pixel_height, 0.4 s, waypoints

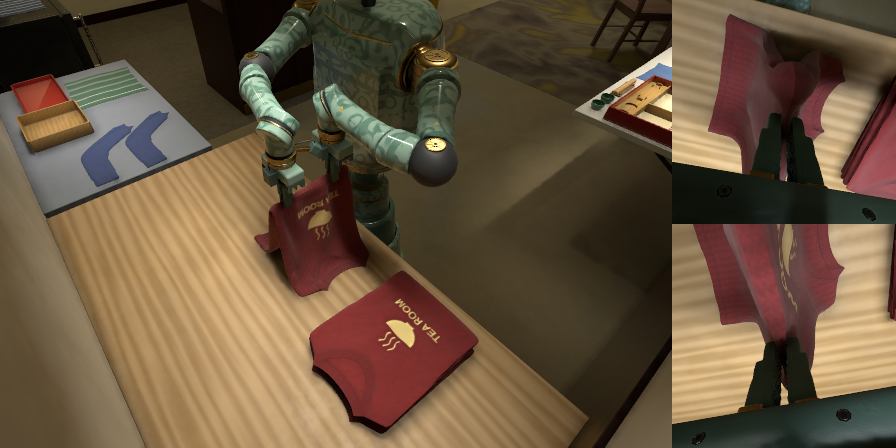R -122 681 718, -1 100 0, 63 0 -77, 7. L -7 681 817, 1 100 1, 63 0 -77, 7. Base. Camera 949, 0 73 68, 100 0 0

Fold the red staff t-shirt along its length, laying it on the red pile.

R285199269500500500499 L331174269500500500499 B500500500
